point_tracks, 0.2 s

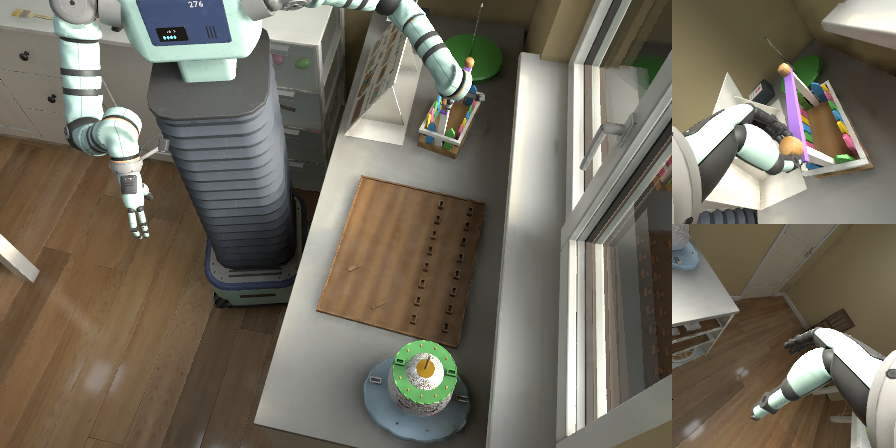R -420 -19 1243, 3 52 85, 5 85 -52, 81, tips 13 -10 103, 18 89 104, 3 90 105. L 317 -345 1600, 3 52 85, -6 85 -52, 24, tips 12 -20 105, 18 -58 106, 4 -57 106. Base. Camera 1405, -3 -52 -85
0: (127.1, 183.1, 1.140)
1: (148.6, 195.8, 1.269)
2: (142.7, 234.1, 1.217)
3: (0.013, -0.010, 0.103)
4: (0.018, 0.089, 0.104)
5: (0.003, 0.090, 0.105)
10: (452.3, 70.6, 1.498)
11: (446.4, 108.1, 1.589)
12: (445.7, 96.5, 1.612)
13: (0.012, -0.020, 0.105)
14: (0.018, -0.058, 0.106)
15: (0.004, -0.057, 0.106)
base: (0.000, 0.000, 0.000)

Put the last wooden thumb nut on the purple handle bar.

0: (127.3, 183.4, 1.140)
1: (148.7, 196.0, 1.269)
2: (142.8, 234.4, 1.217)
10: (452.4, 70.8, 1.498)
11: (446.5, 108.0, 1.589)
12: (445.8, 97.1, 1.611)
13: (0.012, -0.021, 0.104)
14: (0.018, -0.056, 0.105)
15: (0.004, -0.055, 0.105)
